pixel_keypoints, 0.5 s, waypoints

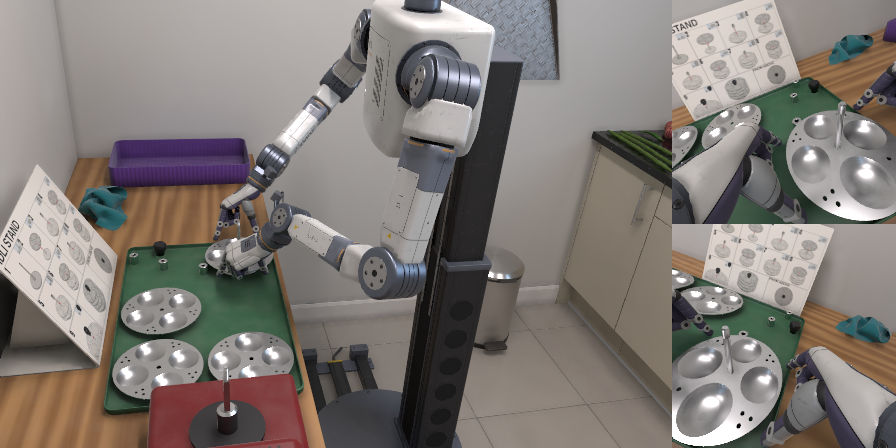R -266 29 1643, 1 99 14, -98 4 -21, 66, tips 13 -8 124, 14 102 125, 6 44 65, -10 42 57, -22 41 51. L -229 114 1491, -13 65 75, 98 -4 21, 67, tips 12 10 123, 13 -100 125, 6 -44 65, -10 -43 57, -22 -42 51. Base. Camera 862, 6 -88 -48

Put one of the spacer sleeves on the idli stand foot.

R399438498418504498383506497t502497499i502503499m500499508r500497508l501498508 L406514491425560492385563491t503501500i501495499m500500509r500502508l501503508 B500500500
